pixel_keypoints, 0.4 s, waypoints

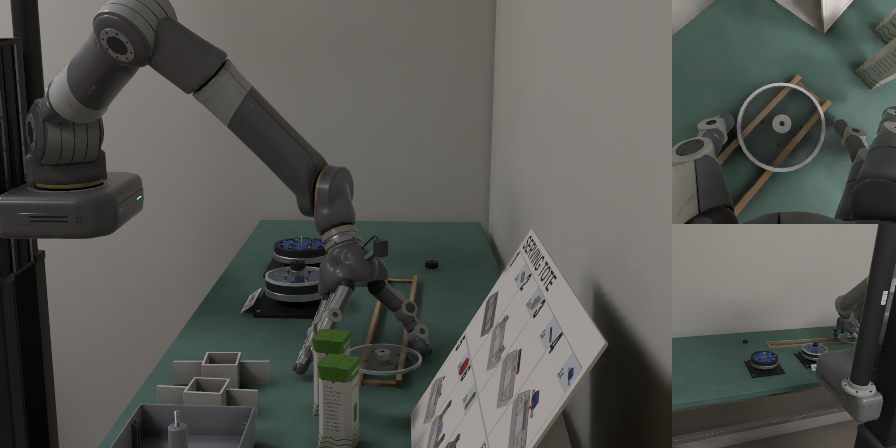R 66 198 1373, 30 90 -30, -85 11 -52, 139, tips 0 -82 176, 30 124 157, 0 80 178, -30 122 159. Base. Camera 519, 0 -98 -22

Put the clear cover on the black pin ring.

R518582500578676497503701503t500505500i500500500m500488500r500503497 B500500500
